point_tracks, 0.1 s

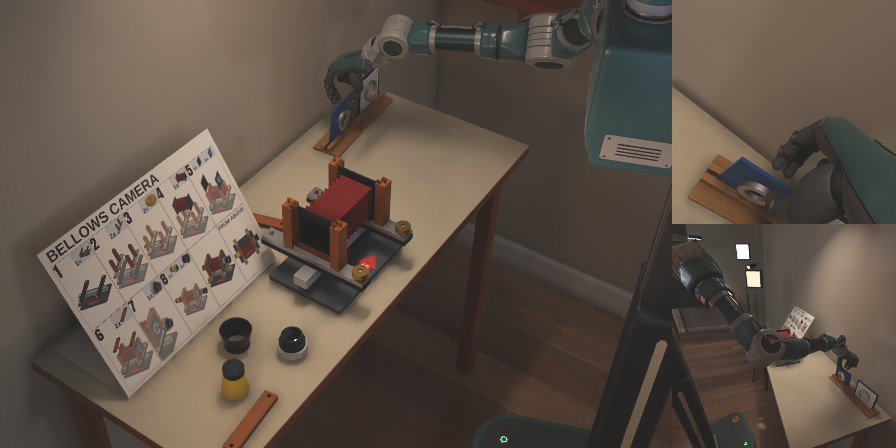R 17 -282 2073, -6 72 69, -87 -38 32, 22, tips 15 29 124, 23 66 125, 6 65 125, -10 40 66, -21 39 60. Base. Camera 1293, 0 -74 -67
0: (346.3, 53.4, 1.990)
1: (350.5, 101.6, 2.066)
2: (334.5, 95.3, 2.080)
3: (0.015, 0.029, 0.124)
4: (0.023, 0.066, 0.125)
5: (0.006, 0.065, 0.125)
6: (-0.010, 0.040, 0.066)
7: (-0.021, 0.039, 0.060)
base: (0.000, 0.000, 0.000)

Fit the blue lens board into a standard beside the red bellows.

0: (346.3, 55.4, 1.993)
1: (350.5, 103.5, 2.069)
2: (334.2, 97.0, 2.083)
3: (0.015, 0.028, 0.125)
4: (0.023, 0.065, 0.125)
6: (-0.010, 0.040, 0.067)
7: (-0.021, 0.039, 0.059)
